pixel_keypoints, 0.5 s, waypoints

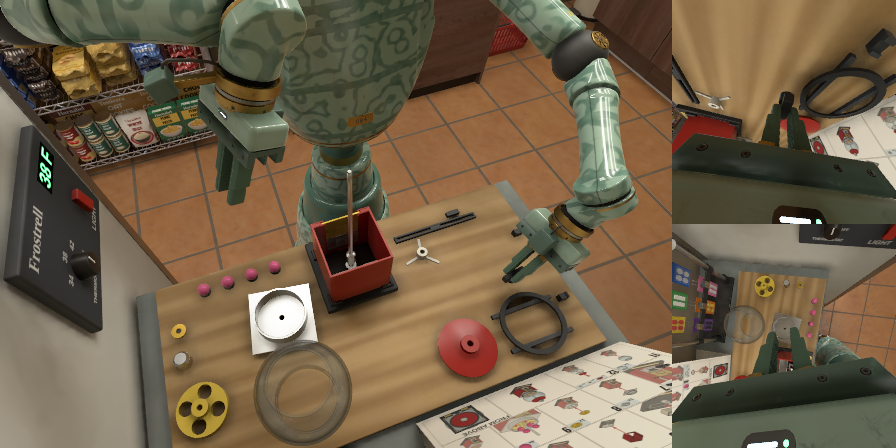R -132 -45 514, -28 72 63, -62 -64 45, 18. L 339 92 780, -43 68 59, 46 73 -50, 11. Base. Camera 792, -4 -55 -84

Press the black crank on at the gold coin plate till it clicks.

R408315500 L738483437690558447682545440 B500500500
